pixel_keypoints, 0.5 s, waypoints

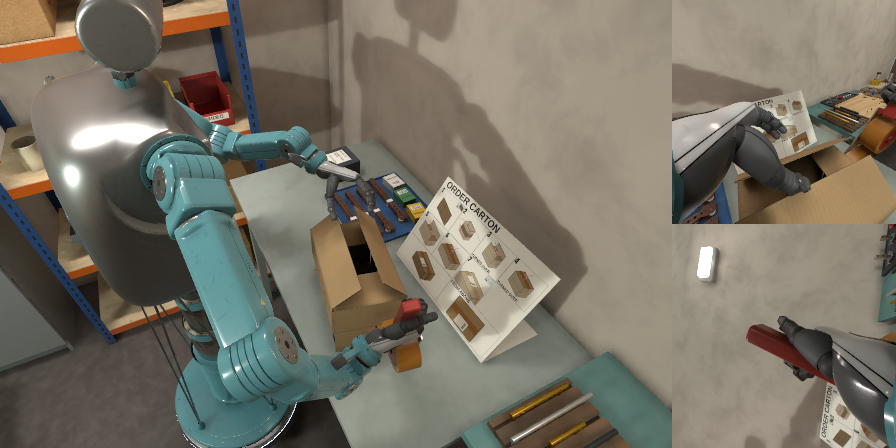R 137 119 794, 14 -99 2, 98 14 -14, 0, tips 66 96 79, 22 45 78, 5 43 69. L 39 -32 1034, 21 98 4, -98 21 1, 75, tips 15 -1 125, 21 -92 126, 4 -92 126. Base. Camera 1795, -2 -72 -70

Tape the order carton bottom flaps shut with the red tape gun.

R551711507558618497569622498t499500500i500499495m500501494 L503427526498502508531489515t500500500i500500500m500500500
